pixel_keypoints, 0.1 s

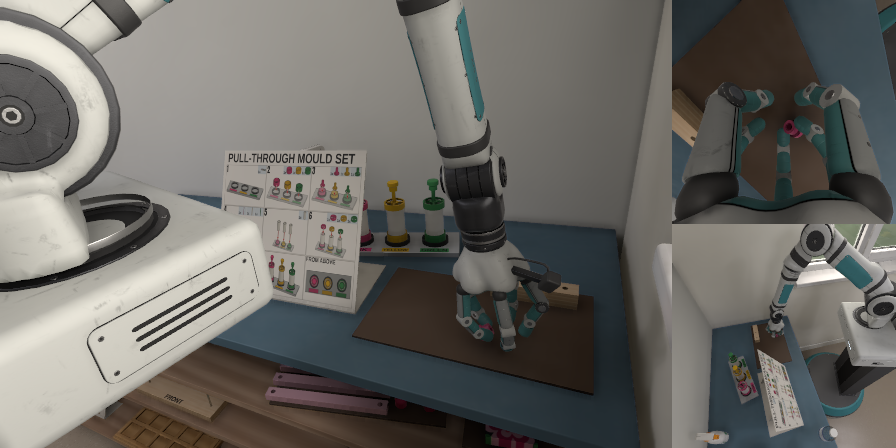R 253 160 661, 28 89 35, -88 9 46, 38, tips 0 -33 147, 32 -10 147, 12 17 146, -17 21 148, -32 -11 147. Base. Camera 495, -13 -90 -42

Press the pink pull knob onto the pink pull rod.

R659556495678658509648654495t500500500i500500500m492499497r508499498l500500500
